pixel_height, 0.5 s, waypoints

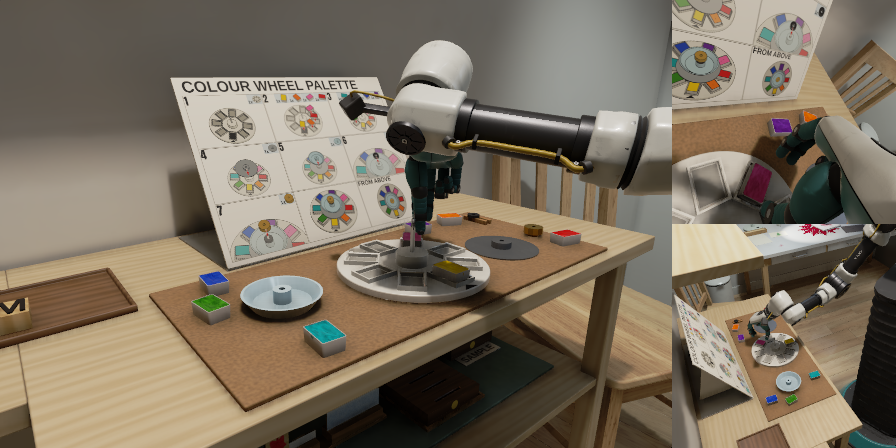R 125 194 670, 2 100 1, 22 -2 98, 49, tips 15 15 125, 23 78 126, 6 79 125, -10 41 65, -21 40 59. Base. Camera 256, 0 29 96, 100 1 0

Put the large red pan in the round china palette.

R519206070499569501501t500500500i500500500m500501500r500499501l500499501
